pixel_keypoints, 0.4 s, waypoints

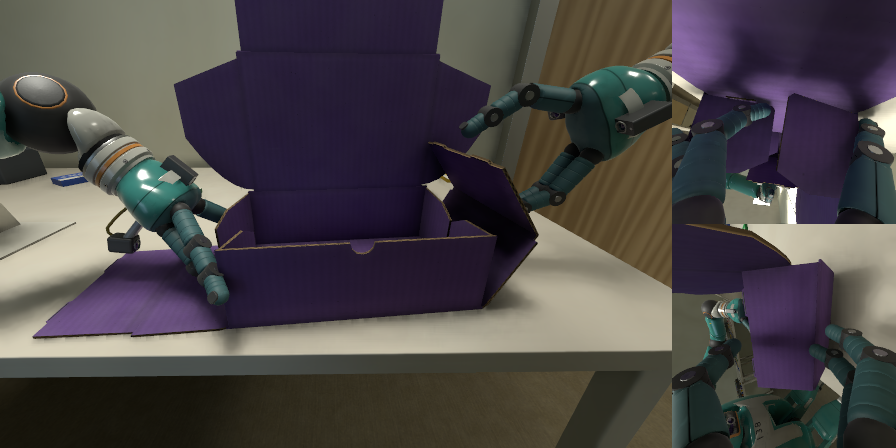R 174 -58 314, -85 46 26, 53 75 40, 85, tips 0 -57 145, 12 53 147, -12 36 147. L -101 41 336, 73 62 28, -9 -31 94, 126, tips 0 89 139, 12 -22 144, -12 -107 124. Base. Head 0 24. Camera 196, 0 -91 -41

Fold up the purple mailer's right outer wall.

R762353519631365503659494519t500499500i500504499m500521501 L326467510424533502400617517t500495503i500498502m500501500 B500500500
